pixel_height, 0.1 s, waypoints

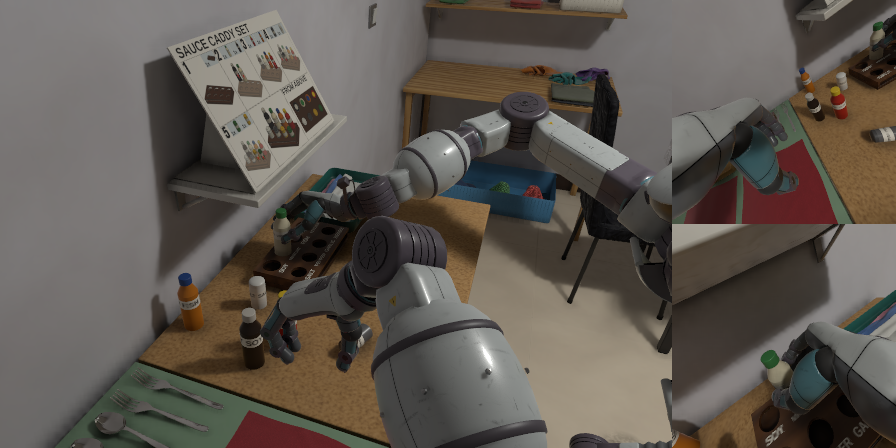R -129 668 1025, -75 57 -34, -41 -1 91, 35, tips 21 29 153, 30 84 154, 6 86 154. L -28 556 522, 0 100 0, 94 0 -35, 61, tips 21 -17 153, 30 -99 155, 6 -99 155. Base. Camera 768, 0 53 85, 100 0 0

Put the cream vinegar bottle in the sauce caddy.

R283232093500500500486t502520495i499486496m500494498 L316351212t500500500i500500500 B500501500
